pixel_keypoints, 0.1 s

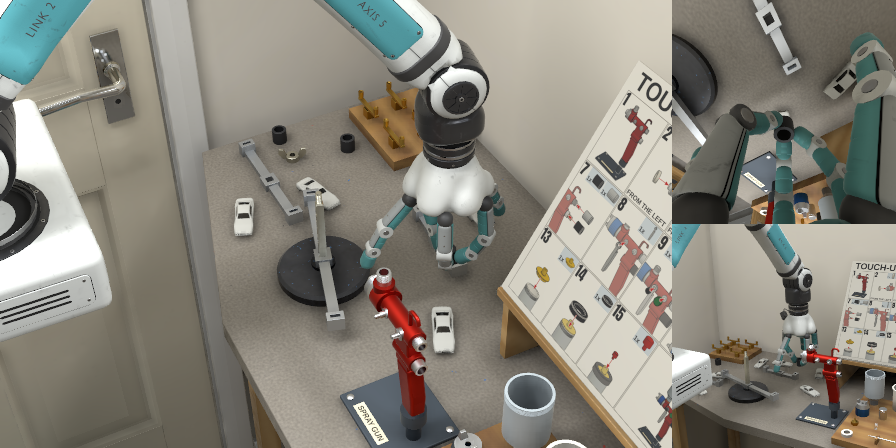R 137 31 1378, 5 75 66, 46 57 -68, 18, tips 0 -16 146, 94 -31 142, 10 14 146, -10 14 146, -94 -31 142. Base. Camera 1030, -4 -75 -66

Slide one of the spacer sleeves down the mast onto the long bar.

R569378495564487492574501499t500507496i495501503m496494497r503494497l505502503 B500500500
